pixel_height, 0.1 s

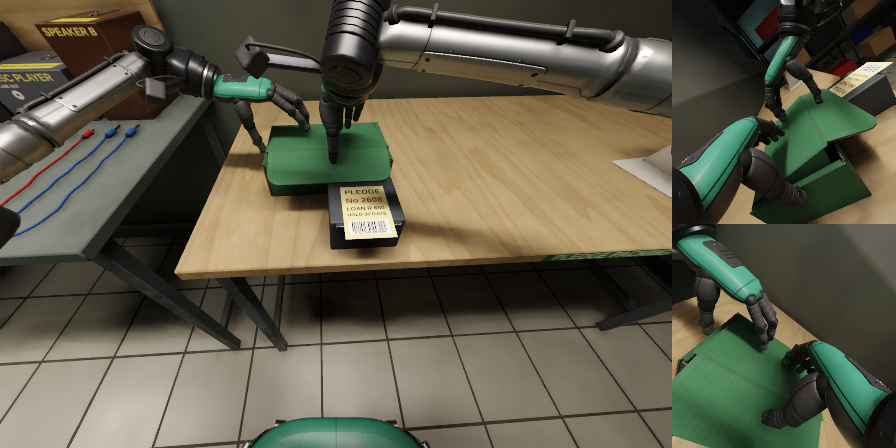R -4 215 394, -1 98 18, -2 -18 98, 74, tips 18 1 125, 21 90 125, 4 89 125, -13 90 122, -27 92 108. L -111 233 441, 42 91 5, -90 42 -9, 90, tips 18 5 125, 21 -100 125, 4 -99 126, -13 -101 121, -27 -100 105. Base. Head 0 30. Camera 335, 0 76 65, 100 0 0

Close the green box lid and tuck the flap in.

R332114160488497500503t499497499i500500500m500499500r500500500l500500500 L276114139499497500498t500499500i500500501m500500500r500500500l500499500 B500500500
